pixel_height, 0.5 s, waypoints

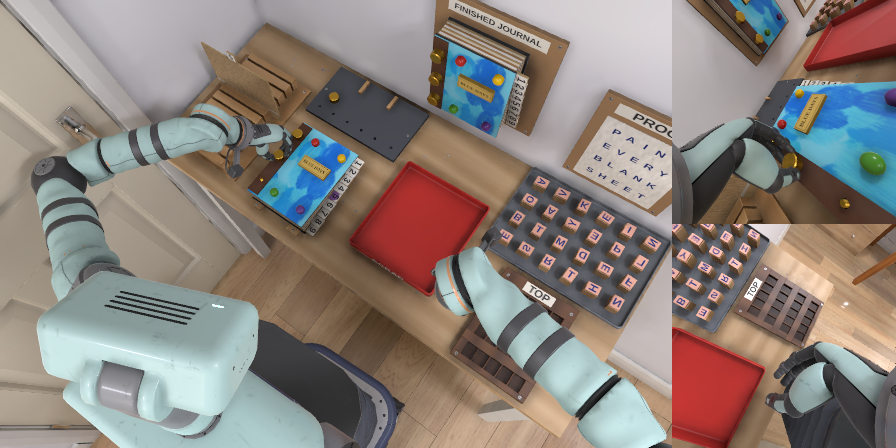R 69 861 227, -39 71 59, 39 70 -59, 19, tips 12 24 104, 20 55 105, 5 56 105. L -246 964 545, -1 100 -1, -85 -1 -52, 15, tips 12 -26 104, 21 -54 105, 4 -53 104. Base. Camera 1029, -12 92 36, 99 12 0

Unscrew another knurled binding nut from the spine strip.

R439279168500499500501t500500500i500501500m500500500 L277153065500375500485t503489497i498506498m501505498 B500500500
